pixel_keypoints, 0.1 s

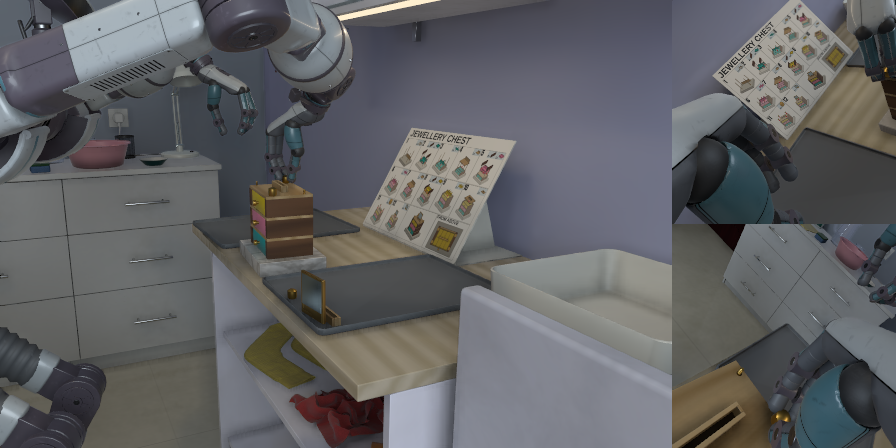R -111 -114 1366, 0 96 27, -73 -18 66, 6, tips 21 46 152, 33 74 154, 8 71 154. L -273 -253 1581, 5 97 23, -100 3 9, 28, tips 22 -34 153, 34 -83 155, 9 -82 154. Base. Camera 388, 0 -97 -23

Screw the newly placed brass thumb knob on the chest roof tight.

R447345498450425499449423499t502517494i498491497m499492497 L392286500385356500406355500t500500500i500500500m500500500 B500500500
